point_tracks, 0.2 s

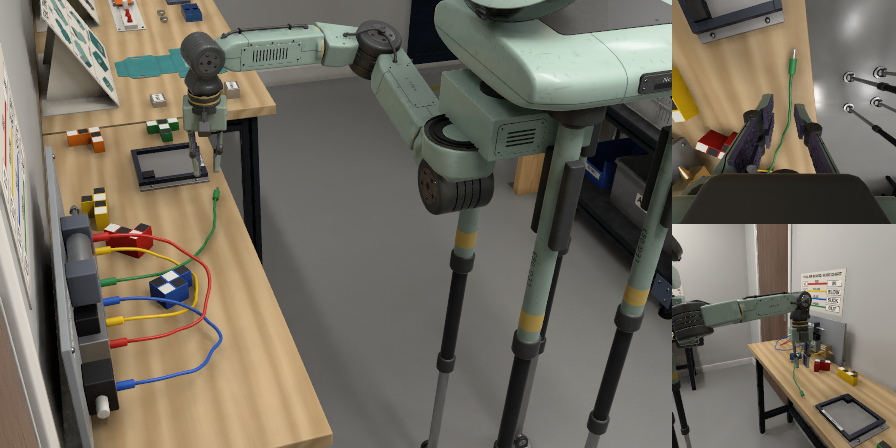R -267 -125 1680, -7 79 61, 99 -1 12, 26. Base. Camera 973, 2 -82 -57
0: (203.9, 111.8, 1.607)
1: (194.5, 162.4, 1.677)
2: (217.1, 162.3, 1.683)
base: (0.000, 0.000, 0.000)

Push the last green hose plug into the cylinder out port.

0: (206.8, 121.8, 1.630)
1: (199.9, 169.9, 1.707)
2: (222.1, 169.9, 1.709)
